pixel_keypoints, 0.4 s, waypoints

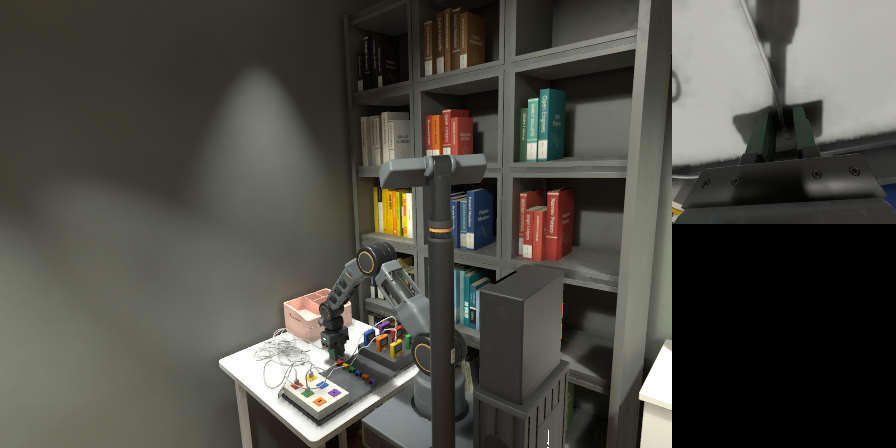R 4 495 1451, 11 97 22, 75 -22 62, 24. Base. Camera 762, -6 -98 -18

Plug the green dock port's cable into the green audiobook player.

R497650500498694505501691495 B500500500
